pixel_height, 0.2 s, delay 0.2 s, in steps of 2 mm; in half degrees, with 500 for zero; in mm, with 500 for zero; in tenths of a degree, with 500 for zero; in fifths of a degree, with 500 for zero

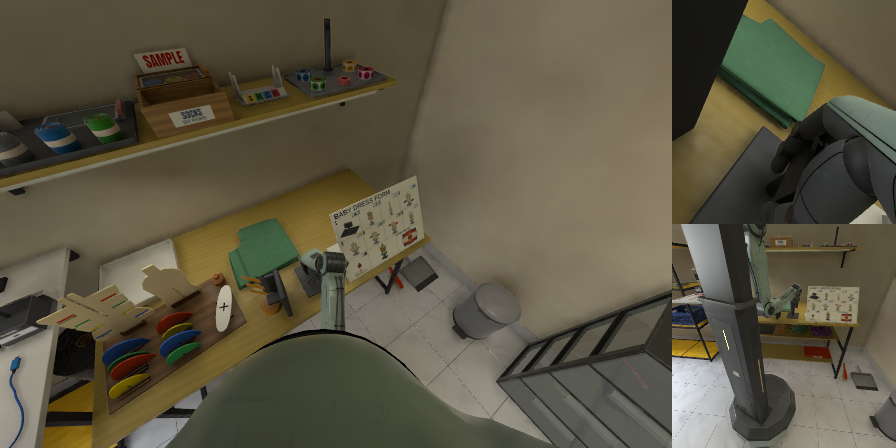R -95 826 439, 0 100 -2, -57 2 82, 36, tips 20 29 147, 30 79 149, 8 91 149, -13 51 67. Base. Head -10 49. Camera 1678, 0 76 65, 100 0 0

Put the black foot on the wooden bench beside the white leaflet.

R312275421501500500482t499527492i500499500m500474491r500500500 B500500500
